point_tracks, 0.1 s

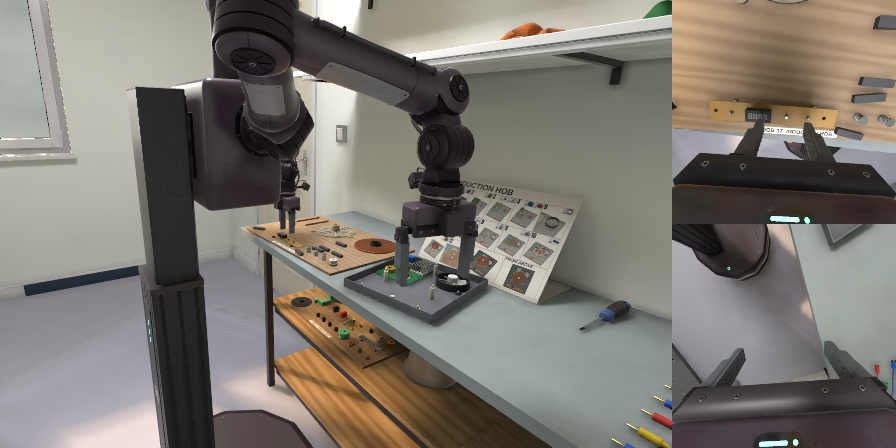R 163 83 648, -2 96 27, 94 -7 33, 110. L -177 15 1412, -2 96 27, 60 23 -76, 53. Base. Camera 466, 2 -96 -27
0: (438.9, 202.2, 0.616)
1: (398.0, 277.3, 0.626)
2: (464.8, 268.2, 0.670)
10: (285.6, 194.6, 1.379)
11: (291.4, 229.4, 1.384)
12: (281.2, 224.7, 1.440)
base: (0.000, 0.000, 0.000)

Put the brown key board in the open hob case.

0: (439.6, 202.7, 0.615)
1: (398.6, 277.8, 0.626)
2: (465.4, 268.7, 0.669)
10: (285.8, 194.6, 1.378)
11: (291.6, 229.4, 1.383)
12: (281.3, 224.7, 1.439)
base: (0.000, 0.033, 0.000)
